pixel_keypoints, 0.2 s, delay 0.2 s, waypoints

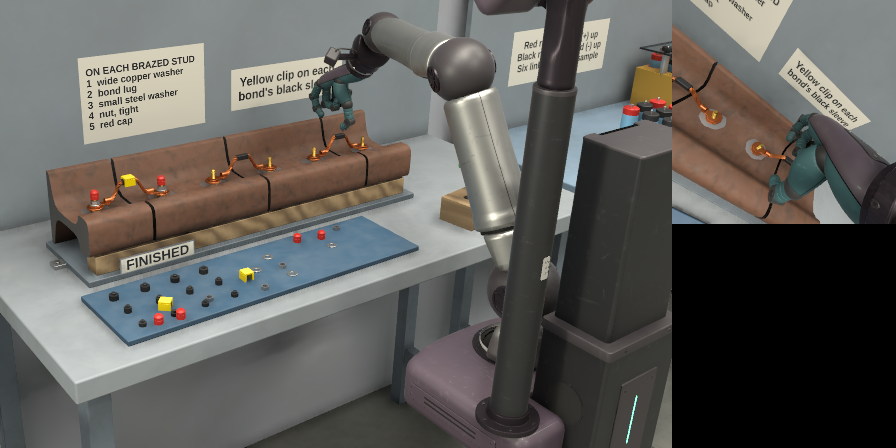R -9 -207 1819, -6 90 44, -66 -36 66, 36, tips 15 10 117, 16 79 111, 6 43 74, -10 40 66, -22 39 59. Base. Camera 1539, 4 -91 -41

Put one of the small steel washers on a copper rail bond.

R478278445481372450467365442t502515489i501491497m500500500r500501499l501501499 B499500500
